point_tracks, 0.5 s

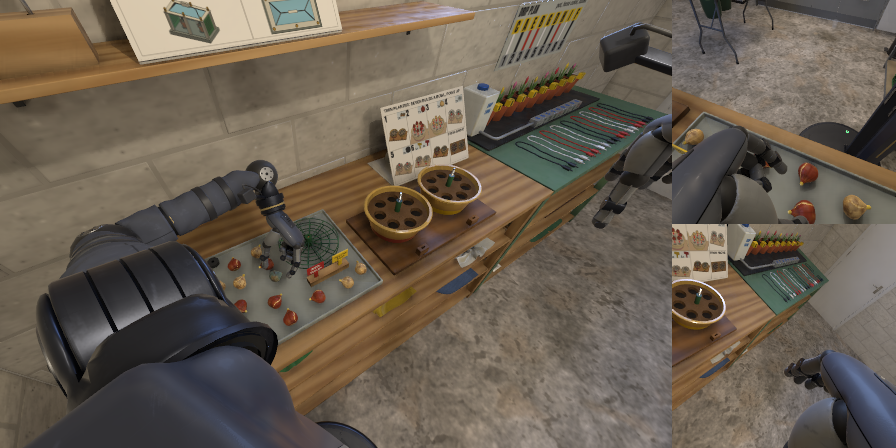R 363 -38 355, 0 68 73, 68 -54 49, 96, tips 15 -12 123, 21 106 124, 4 106 125, -13 107 122, -28 104 102. L -141 107 653, -34 90 27, -93 -36 4, 30, tips 15 -16 124, 15 -78 126, 6 -44 74, -10 -40 66, -21 -39 60. Base. Head 43 47. Camera 697, 0 -68 -74
0: (701.7, 102.4, 0.267)
1: (602.2, 217.2, 0.327)
2: (618.0, 174.4, 0.384)
3: (0.015, -0.012, 0.123)
4: (0.021, 0.106, 0.124)
5: (0.004, 0.106, 0.125)
6: (-0.013, 0.107, 0.122)
7: (-0.028, 0.104, 0.102)
10: (291.4, 222.5, 0.621)
11: (267.3, 263.4, 0.654)
12: (286.4, 270.9, 0.653)
13: (0.015, -0.016, 0.124)
14: (0.015, -0.078, 0.126)
15: (0.006, -0.044, 0.074)
16: (-0.010, -0.040, 0.066)
17: (-0.021, -0.039, 0.060)
base: (0.000, 0.000, 0.000)
head: (0.753, 0.826)

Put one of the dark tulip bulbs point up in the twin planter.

0: (701.6, 102.5, 0.267)
1: (602.2, 217.3, 0.327)
2: (617.9, 174.4, 0.384)
10: (289.5, 254.2, 0.669)
11: (264.6, 288.0, 0.705)
12: (280.5, 297.9, 0.697)
13: (0.015, -0.016, 0.125)
